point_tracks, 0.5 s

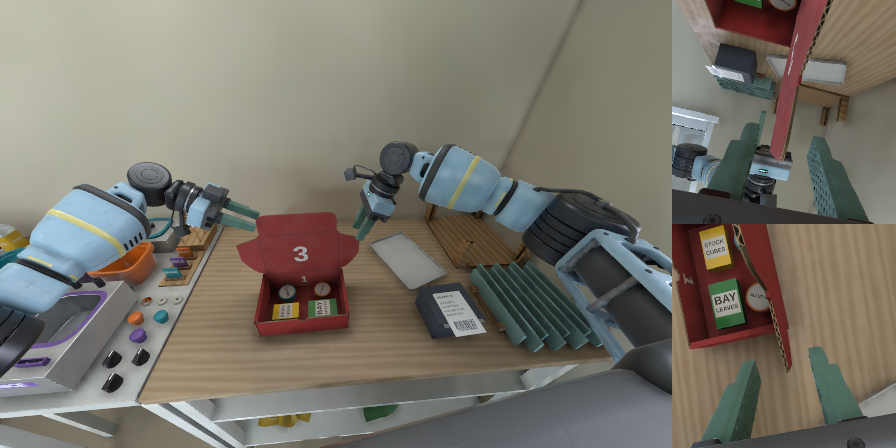R 61 16 596, -37 76 52, -10 -60 80, 40. L -203 -9 542, 86 35 37, -11 -59 80, 40. Base. Camera 1449, 0 -79 -61
0: (379.5, 191.2, 0.533)
1: (360.0, 236.3, 0.572)
2: (356.0, 222.4, 0.620)
10: (197.1, 200.4, 0.498)
11: (253.4, 212.6, 0.566)
12: (248.7, 227.0, 0.518)
base: (0.000, 0.000, 0.000)

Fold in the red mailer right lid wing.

0: (374.1, 201.6, 0.547)
1: (354.3, 239.7, 0.603)
2: (353.1, 234.9, 0.619)
10: (209.0, 204.4, 0.506)
11: (261.9, 220.3, 0.559)
12: (260.7, 225.2, 0.543)
